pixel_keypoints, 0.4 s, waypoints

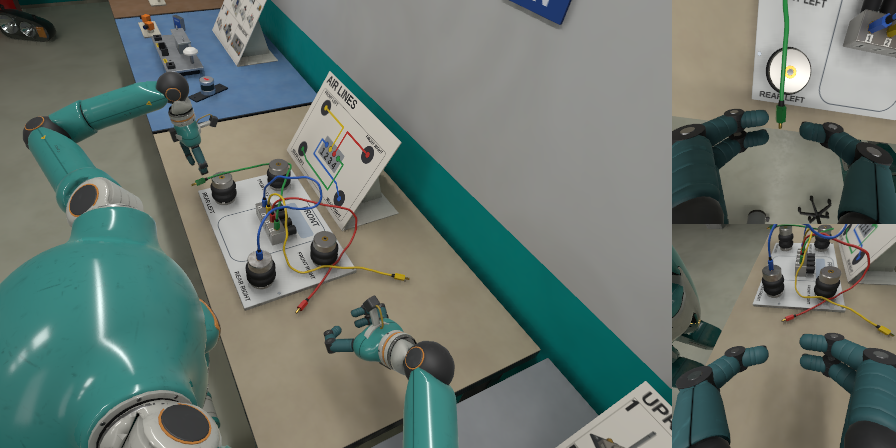R 17 189 839, -50 -8 86, 82 -37 45, 30, tips 0 -24 130, 12 23 130, -12 23 130. L -370 -154 1195, 5 70 71, 53 59 -61, 30, tips 0 24 129, 12 -23 131, -12 -23 131. Base. Camera 1668, 6 -71 -70

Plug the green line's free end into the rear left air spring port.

R545675500498654502517638499t500500500i500501500m500501500 L352361499365425499358407502t500500500i500500500m500500500 B500500500
